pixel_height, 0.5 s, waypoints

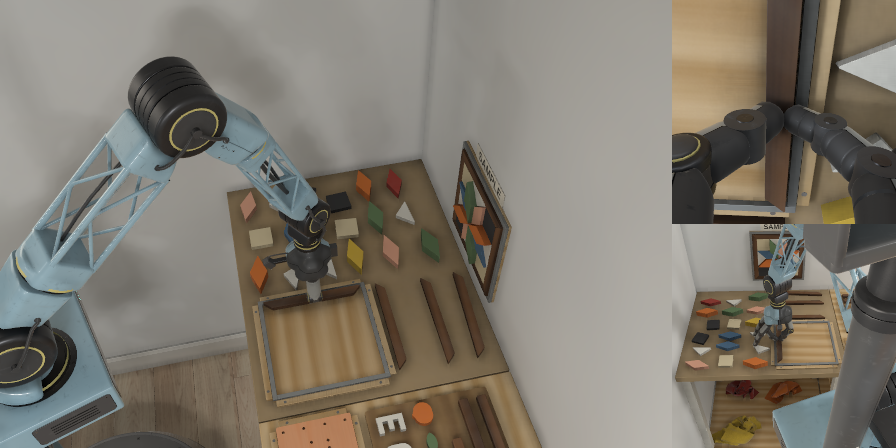R -105 1332 944, -1 100 -1, -20 1 98, 0, tips 0 -12 176, 30 98 176, 0 9 178, -30 98 176. Base. Camera 1376, -3 76 65, 100 4 0

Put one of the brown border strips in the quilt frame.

R311290040500500500501t500508497i500501500m500489495r500501500 B500500500
